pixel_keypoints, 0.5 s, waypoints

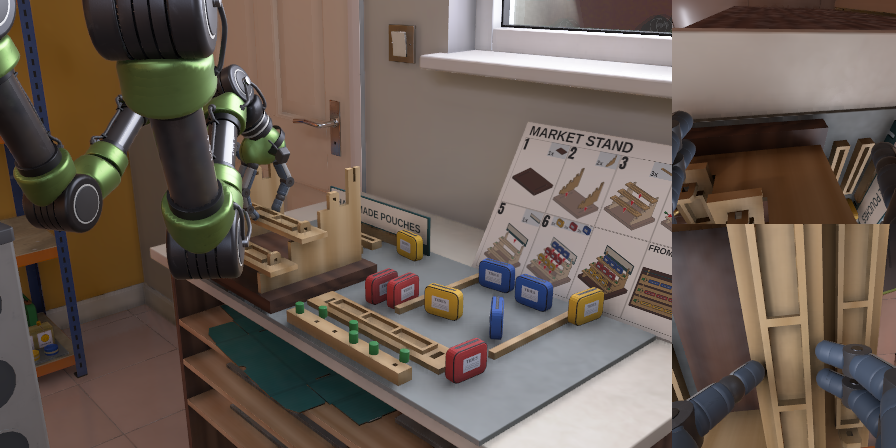R -132 -31 1391, 1 95 32, -78 21 -59, 37, tips 0 -23 145, 12 31 147, -12 31 147. L -250 -103 1592, 31 92 21, 80 -38 47, 126, tips 0 75 145, 12 -74 147, -12 -74 147. Base. Camera 1419, -3 -94 -33

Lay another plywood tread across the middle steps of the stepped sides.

R426382500444470502415481499t500491501i500498500m500498500 L363348500412410500353445500 B500501500
